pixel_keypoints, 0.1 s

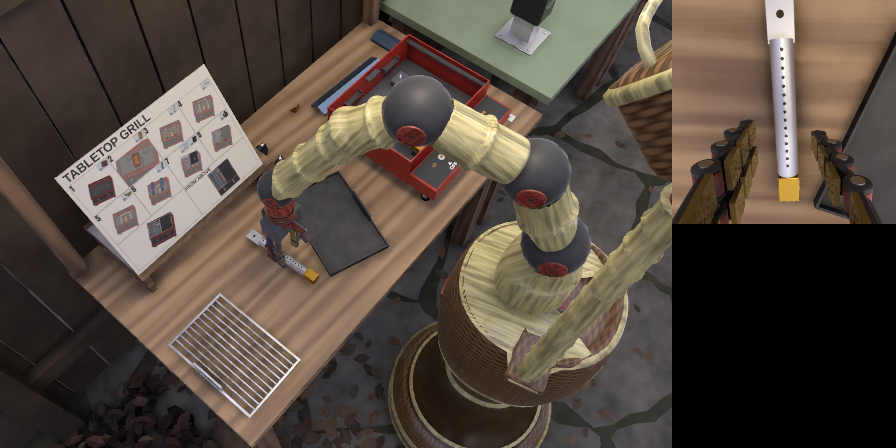R -123 63 1513, 0 50 87, 61 -69 39, 50. Base. Camera 2218, 0 -50 -87

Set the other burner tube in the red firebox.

R445500503
